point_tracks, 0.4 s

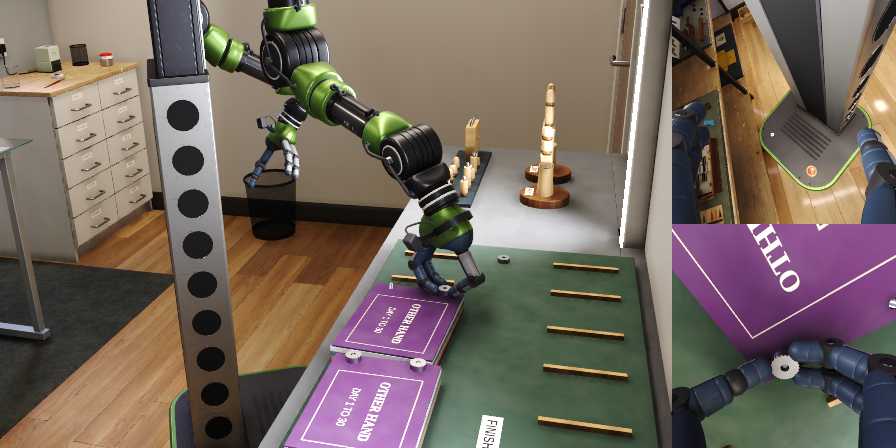R 174 113 1227, 4 93 38, -70 -24 68, 13, tips 0 -17 129, 12 12 130, -12 13 130. L -157 -113 1869, -19 91 -37, -71 13 69, 126, tips 0 75 145, 12 -74 147, -12 -74 147. Base. Camera 612, -4 -93 -37
0: (445.2, 224.1, 1.182)
1: (452.4, 296.8, 1.216)
2: (436.1, 290.4, 1.238)
3: (0.000, -0.017, 0.129)
4: (0.012, 0.012, 0.130)
5: (-0.012, 0.013, 0.130)
10: (281.0, 133.7, 1.914)
11: (251.4, 181.6, 1.919)
12: (290.8, 171.0, 1.819)
13: (0.000, 0.075, 0.145)
14: (0.012, -0.074, 0.147)
15: (-0.012, -0.074, 0.147)
base: (0.000, 0.000, 0.000)

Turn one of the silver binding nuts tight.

0: (445.2, 221.7, 1.180)
1: (453.9, 294.3, 1.215)
2: (434.8, 288.4, 1.236)
3: (0.000, -0.019, 0.128)
4: (0.012, 0.014, 0.130)
5: (-0.012, 0.015, 0.130)
10: (280.8, 133.7, 1.914)
11: (251.2, 181.6, 1.919)
12: (290.7, 171.0, 1.819)
